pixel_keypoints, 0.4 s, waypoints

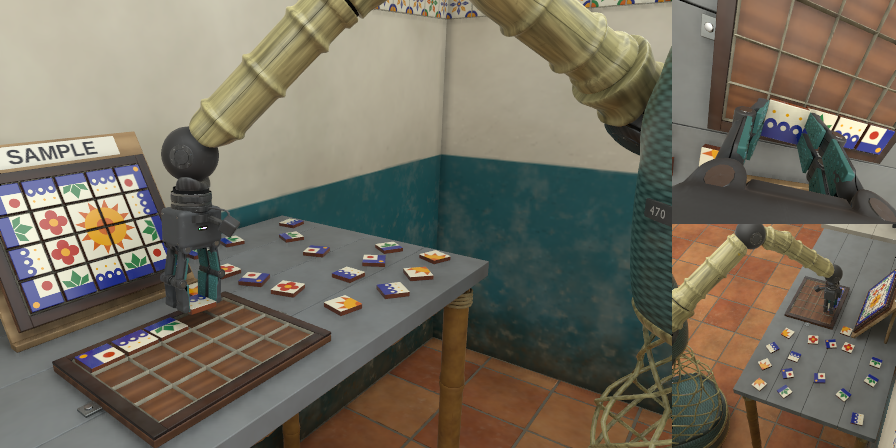R -236 116 861, -4 97 22, -63 15 -76, 49. Base. Camera 410, -1 -96 -28

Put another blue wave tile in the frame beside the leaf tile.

R356501502373598499342612506 B500500500
